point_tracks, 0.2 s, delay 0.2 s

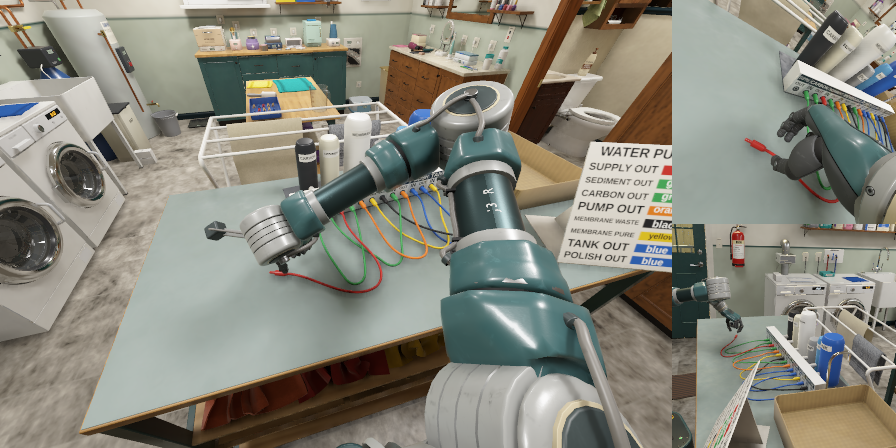R -113 86 577, -6 73 68, 10 -68 73, 30, tips 15 24 124, 23 70 125, 6 69 125, -10 40 66, -21 39 59. Base. Head -36 43. Camera 1379, 0 -73 -68
0: (282.4, 222.3, 0.494)
1: (283.9, 268.3, 0.558)
2: (289.2, 251.5, 0.595)
3: (0.015, 0.024, 0.124)
4: (0.023, 0.070, 0.125)
5: (0.006, 0.069, 0.125)
6: (-0.010, 0.040, 0.066)
7: (-0.021, 0.039, 0.059)
base: (0.000, 0.000, 0.000)
head: (-0.627, 0.749)

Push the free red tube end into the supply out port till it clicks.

0: (273.4, 232.7, 0.521)
1: (276.5, 273.6, 0.589)
2: (280.6, 260.9, 0.617)
3: (0.015, 0.030, 0.124)
4: (0.023, 0.064, 0.125)
5: (0.006, 0.064, 0.125)
7: (-0.022, 0.039, 0.060)
